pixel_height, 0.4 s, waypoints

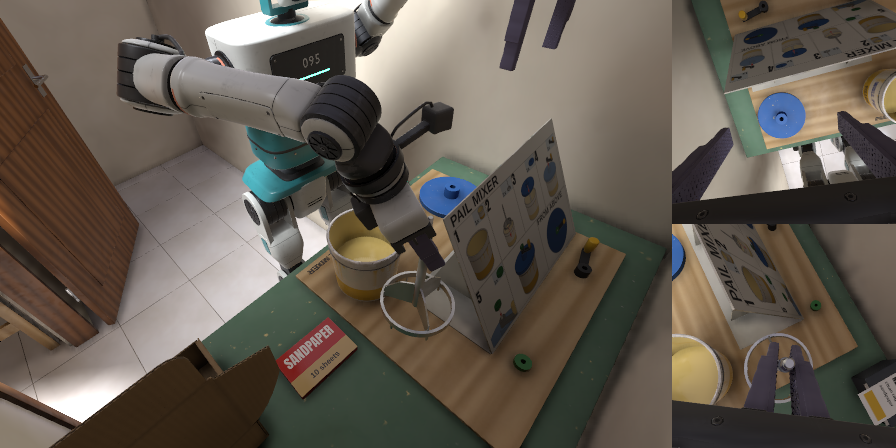R 110 383 315, 45 89 8, 18 -1 -98, 14. L 330 224 639, 0 100 0, -78 0 -62, 128. Camera 657, -5 70 71, 100 7 0

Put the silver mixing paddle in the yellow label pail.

R398196330500519500486 L530049433500500500500
